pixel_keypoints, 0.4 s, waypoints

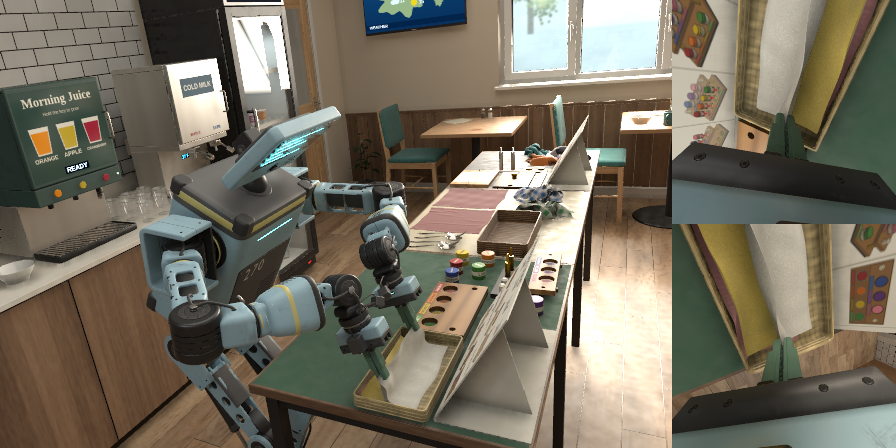R 101 327 1159, 43 89 13, 78 -30 -54, 2. L 193 256 1327, 44 89 14, -77 30 56, 2. Base. Camera 769, -12 -94 -33

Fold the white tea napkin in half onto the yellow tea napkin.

R516661512534732512541731515 L550598510567660511571660514 B500500500
